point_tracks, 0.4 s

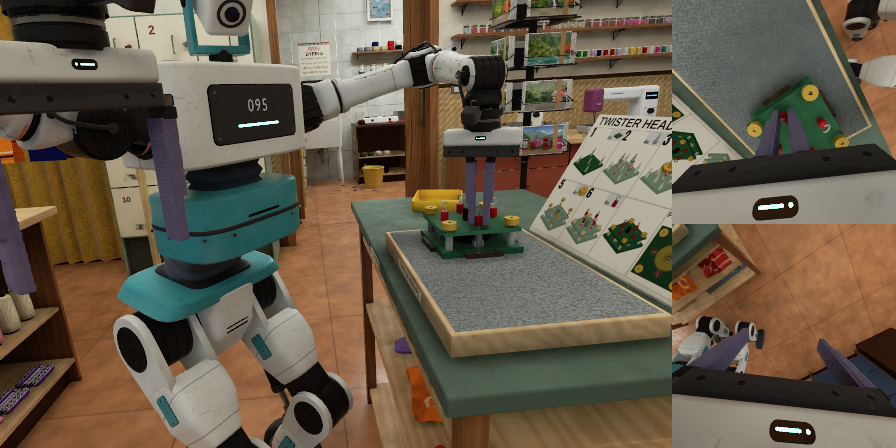R -201 22 382, 6 96 28, -57 26 -78, 128. L 272 -12 820, 6 96 28, -92 -5 38, 14. Base. Camera 333, -6 -96 -28
0: (77.8, 107.6, 0.349)
1: (179.2, 225.4, 0.440)
2: (11.8, 277.4, 0.324)
10: (480.1, 153.3, 0.786)
11: (468.4, 216.2, 0.826)
12: (487.4, 217.1, 0.813)
base: (0.000, 0.000, 0.000)

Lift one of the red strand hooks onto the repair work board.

10: (480.3, 142.0, 0.781)
11: (472.6, 206.0, 0.818)
12: (483.8, 206.4, 0.811)
